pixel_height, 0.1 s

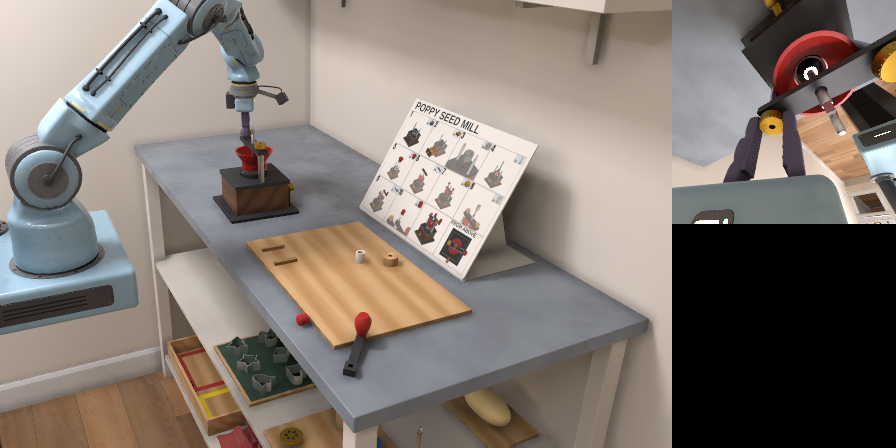R -211 461 1600, 0 100 -1, 7 -1 -100, 24. Camera 644, 1 40 92, 100 -2 0

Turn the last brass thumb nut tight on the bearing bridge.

R243130183500537500476
